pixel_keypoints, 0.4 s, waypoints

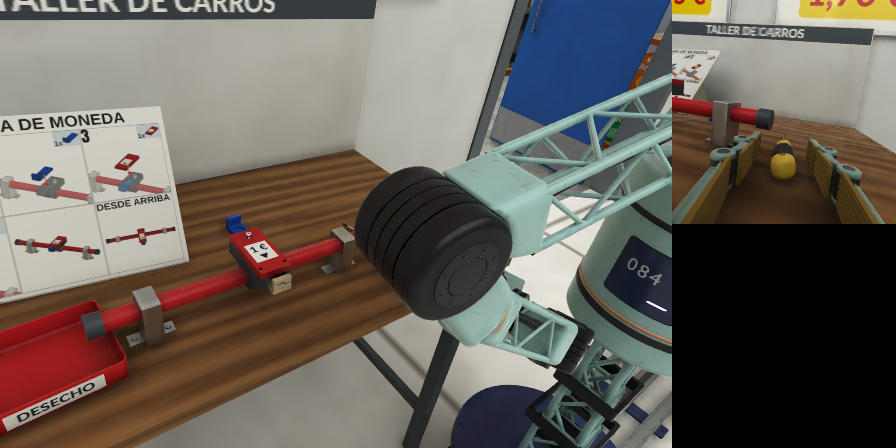R 140 58 977, -72 -42 55, 69 -33 65, 75. Base. Camera 1420, 12 -83 -55

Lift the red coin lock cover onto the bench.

R629576368567521392597526400 B500500500
